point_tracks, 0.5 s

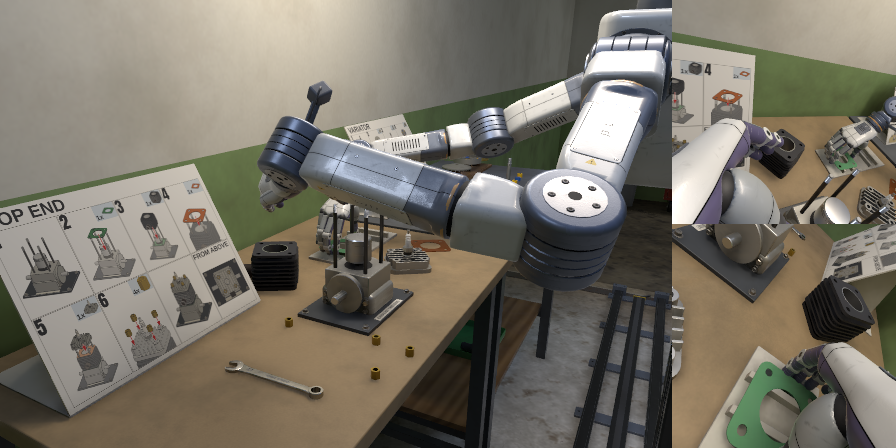R 20 48 1343, 1 96 30, -51 26 -82, 86, tips 15 -3 125, 21 97 125, 4 98 125, -13 97 121, -28 95 107. L -38 -49 895, 48 35 80, 81 17 -56, 96, tips 15 12 123, 21 -106 124, 4 -106 125, -13 -107 122, -28 -104 102. Base. Camera 469, 0 -96 -29
0: (343.0, 195.1, 1.307)
1: (353.7, 236.9, 1.386)
2: (332.0, 249.3, 1.300)
3: (0.015, -0.003, 0.125)
4: (0.021, 0.097, 0.125)
5: (0.004, 0.098, 0.125)
6: (-0.013, 0.097, 0.121)
7: (-0.028, 0.095, 0.107)
10: (268.8, 159.8, 0.799)
11: (340.7, 197.8, 0.863)
12: (284.4, 187.9, 0.928)
13: (0.015, 0.012, 0.123)
14: (0.021, -0.106, 0.124)
15: (0.004, -0.106, 0.125)
16: (-0.013, -0.107, 0.122)
17: (-0.028, -0.104, 0.102)
base: (0.000, 0.000, 0.000)

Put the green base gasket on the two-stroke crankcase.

0: (343.1, 180.0, 1.297)
1: (352.3, 223.8, 1.369)
2: (333.6, 233.8, 1.295)
3: (0.015, 0.011, 0.126)
4: (0.021, 0.090, 0.127)
5: (0.004, 0.094, 0.125)
6: (-0.013, 0.094, 0.122)
7: (-0.028, 0.094, 0.108)
10: (268.8, 160.0, 0.799)
11: (340.7, 198.0, 0.863)
12: (284.5, 188.0, 0.928)
